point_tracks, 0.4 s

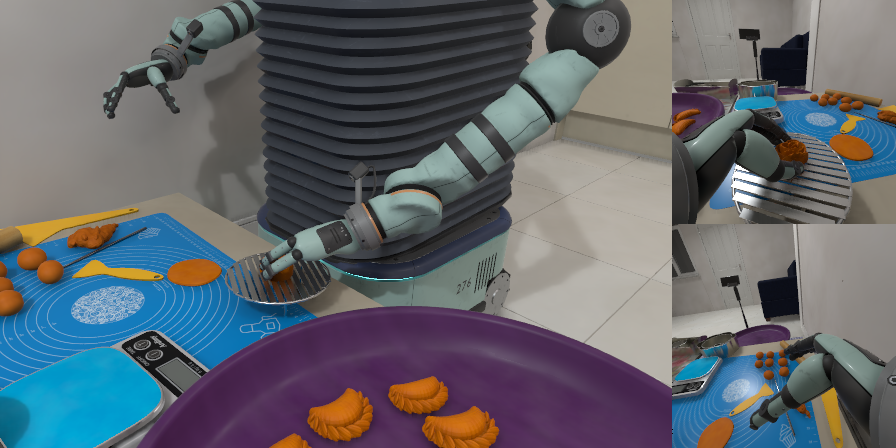R -318 -191 892, 25 86 -44, -93 9 -36, 81, tips 13 -10 103, 18 89 104, 3 90 105. L -79 55 743, -66 44 61, 60 -18 78, 29, tips 13 -19 105, 18 -60 105, 4 -60 106. Camera 424, 3 -91 -42
0: (136.1, 55.0, 0.945)
1: (174.0, 107.3, 0.910)
2: (109.6, 107.9, 0.874)
3: (0.013, -0.010, 0.103)
4: (0.018, 0.089, 0.104)
5: (0.003, 0.090, 0.105)
10: (335.0, 224.5, 0.670)
11: (289.3, 258.9, 0.762)
12: (265.3, 267.4, 0.724)
13: (0.013, -0.019, 0.105)
14: (0.018, -0.060, 0.105)
15: (0.004, -0.060, 0.106)

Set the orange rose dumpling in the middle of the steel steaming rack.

10: (353.8, 197.9, 0.642)
11: (310.9, 234.8, 0.745)
12: (271.8, 247.0, 0.684)
13: (0.012, -0.004, 0.104)
14: (0.018, -0.074, 0.105)
15: (0.004, -0.075, 0.105)
